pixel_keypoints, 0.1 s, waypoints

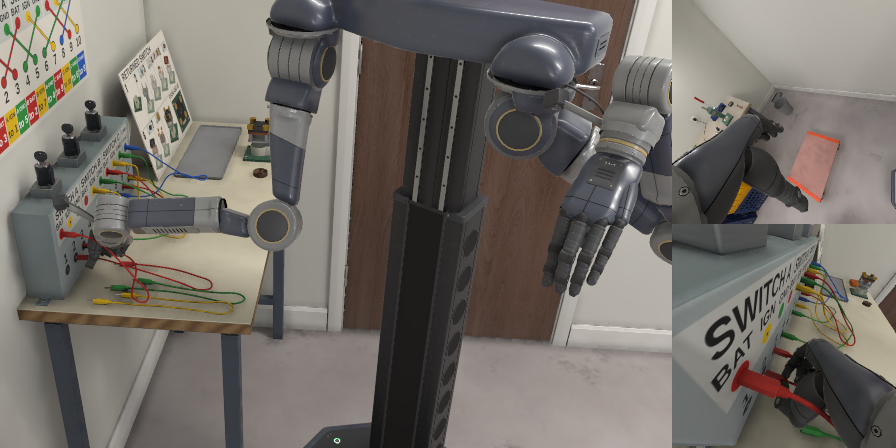R -513 80 1504, -47 75 46, 5 -50 87, 0, tips 17 36 106, 19 55 107, 7 44 65, -10 42 58, -21 41 52. L 298 45 910, -5 86 50, 58 -39 72, 96, tips 15 12 123, 21 -106 124, 4 -106 125, -13 -107 122, -28 -104 102. Base. Camera 885, 5 -86 -50

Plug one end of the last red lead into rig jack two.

R275491498256559499260551499t501499501i500505500m500500507r500499505l501499504 L752425500746525500715582500 B500500500
